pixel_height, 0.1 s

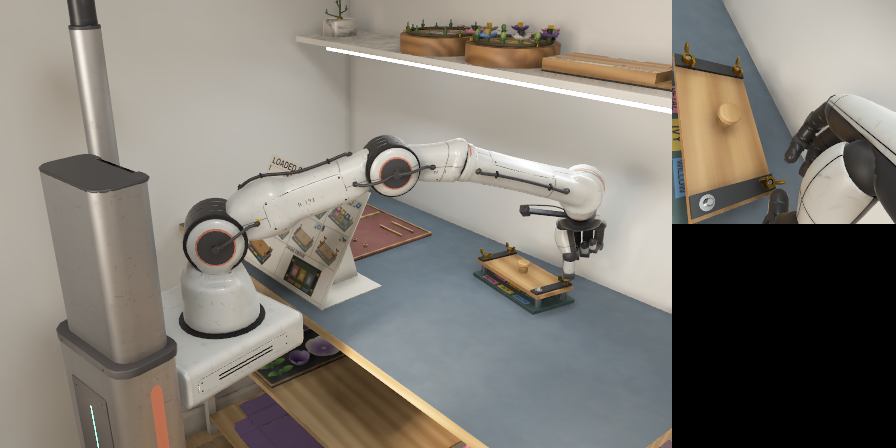R 543 715 1414, 10 100 -1, 31 -2 95, 21, tips 24 37 155, 24 96 157, 9 61 105, -14 57 94, -30 56 85. Base. Camera 799, 0 38 92, 100 1 0

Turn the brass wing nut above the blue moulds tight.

R568271083501492501499t500500500i500500500m500500500r500500499l500500500 B500500500
